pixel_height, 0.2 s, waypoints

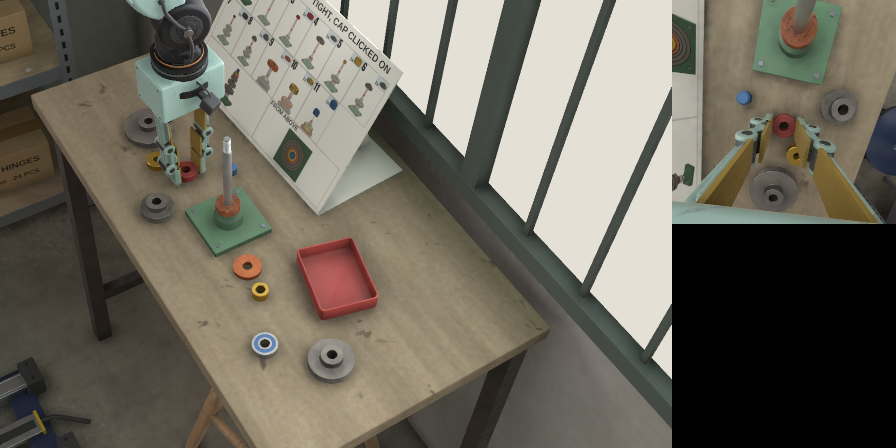R -165 1350 1201, 0 100 -1, -80 0 -60, 37. Camera 1379, 6 78 62, 100 -7 0

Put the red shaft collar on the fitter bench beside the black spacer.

R184164027500500500491
